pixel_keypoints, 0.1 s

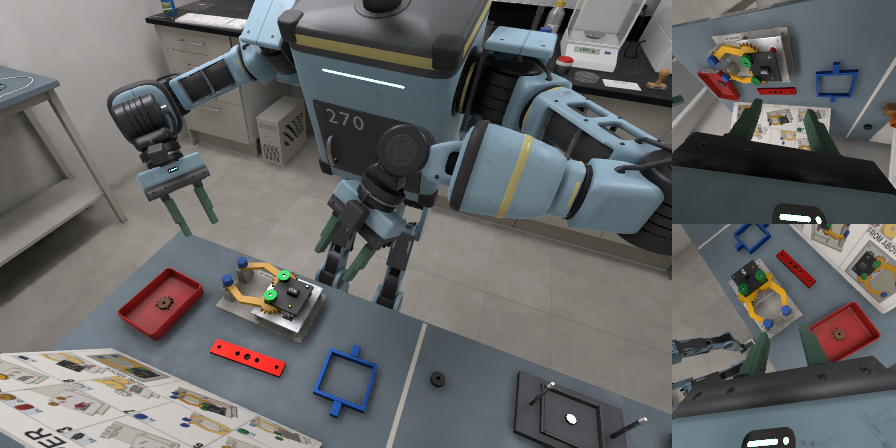R -258 -1 660, 40 89 22, -75 45 -48, 42. L 0 58 571, -48 77 42, 66 63 -41, 59. Base. Camera 618, 1 -72 -70

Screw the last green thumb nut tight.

done
